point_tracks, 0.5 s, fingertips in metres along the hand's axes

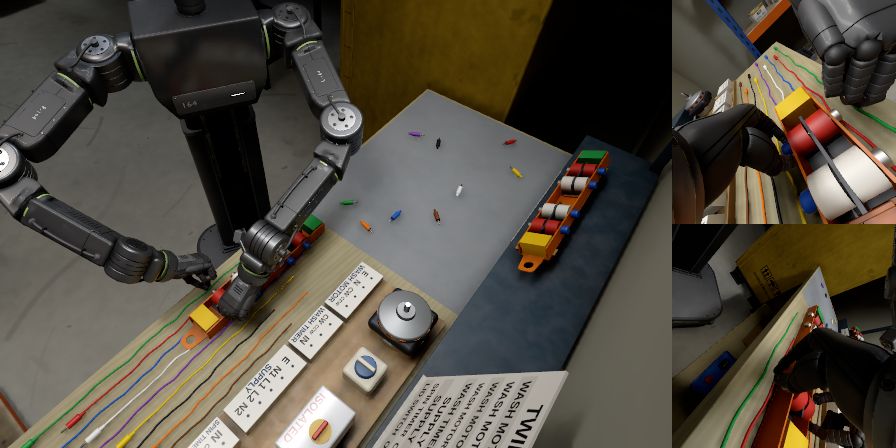R -293 138 974, 26 75 61, 63 -61 48, 0, tips 11 35 104, 16 43 105, 6 37 57, -9 35 51, -18 34 46. L -215 190 936, -6 58 81, 62 -62 48, 8, tips 14 -25 104, 13 -53 105, 5 -38 52, -8 -36 47, -18 -35 43. Base. Camera 1748, 1 -61 -79
0: (180.2, 245.8, 0.901)
1: (202.1, 286.8, 0.969)
2: (209.0, 280.9, 0.979)
3 thumb: (0.011, 0.035, 0.104)
4 index: (0.016, 0.043, 0.105)
5 middle: (0.006, 0.037, 0.057)
6 ring: (-0.009, 0.035, 0.051)
7 little: (-0.018, 0.034, 0.046)
10: (228.4, 284.8, 0.838)
11: (241.1, 305.6, 0.943)
12: (231.6, 314.8, 0.929)
13 thumb: (0.014, -0.025, 0.104)
14 index: (0.013, -0.053, 0.105)
15 middle: (0.005, -0.038, 0.052)
16 ring: (-0.008, -0.036, 0.047)
17 little: (-0.018, -0.035, 0.043)
base: (0.000, 0.000, 0.000)

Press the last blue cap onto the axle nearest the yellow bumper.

0: (179.2, 245.1, 0.902)
1: (201.0, 286.1, 0.970)
2: (208.0, 280.1, 0.980)
3 thumb: (0.012, 0.038, 0.103)
4 index: (0.015, 0.040, 0.105)
5 middle: (0.006, 0.037, 0.058)
6 ring: (-0.009, 0.035, 0.050)
7 little: (-0.018, 0.034, 0.045)
10: (228.1, 284.6, 0.839)
11: (241.8, 304.5, 0.945)
12: (230.4, 315.6, 0.928)
13 thumb: (0.012, -0.021, 0.104)
14 index: (0.013, -0.057, 0.105)
15 middle: (0.005, -0.036, 0.060)
16 ring: (-0.008, -0.034, 0.050)
17 little: (-0.018, -0.034, 0.046)
